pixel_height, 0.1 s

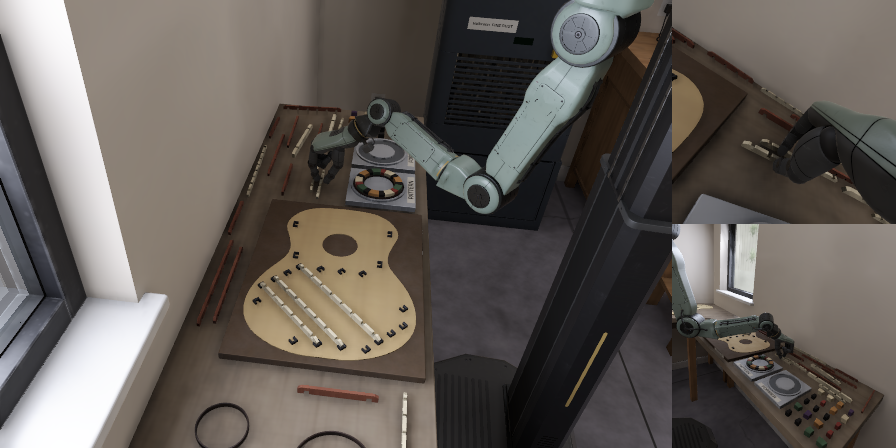R 4 835 1283, -12 99 2, -97 -12 23, 0, tips 19 43 149, 21 69 150, 8 53 90, -13 49 80. Base. Camera 865, 3 61 79, 100 -5 0

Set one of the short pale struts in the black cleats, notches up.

R321178023t500500501i500500500m500500500r500500500
